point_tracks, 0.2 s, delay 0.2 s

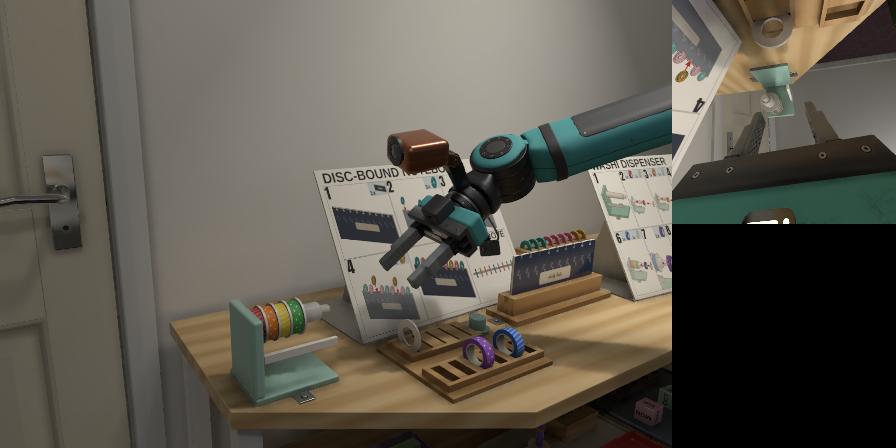R 95 65 727, -71 67 -20, 51 30 -81, 57. Base. Camera 371, 0 -97 -22
0: (456.8, 212.8, 0.751)
1: (385.6, 258.9, 0.758)
2: (418.4, 278.7, 0.696)
base: (0.000, 0.000, 0.000)

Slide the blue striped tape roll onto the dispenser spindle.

0: (525.0, 230.9, 0.764)
1: (455.7, 277.5, 0.765)
2: (494.7, 294.5, 0.701)
